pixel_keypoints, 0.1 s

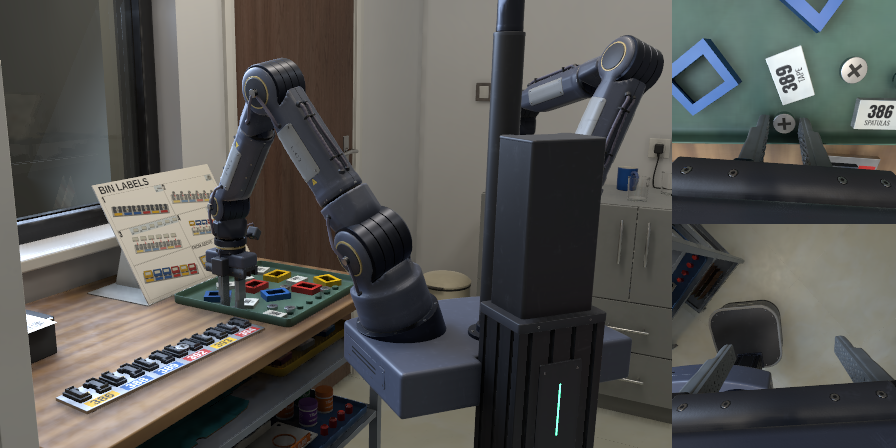R 433 -61 1652, 0 98 22, 94 -7 34, 110. L -227 176 1507, 0 98 22, 83 12 -54, 32. Base. Camera 523, 0 -98 -22

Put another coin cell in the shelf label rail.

R681386500 L395539500403621503390616498 B500500500
